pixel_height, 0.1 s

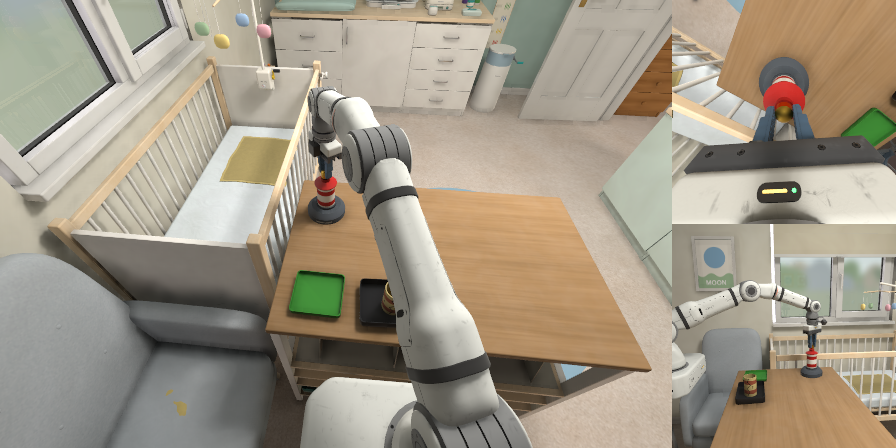R -32 611 753, 0 100 0, 52 0 -85, 25. Base. Head 4 49. Camera 787, 0 75 66, 100 0 0

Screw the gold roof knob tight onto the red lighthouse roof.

R324170176500561500475 B500500500
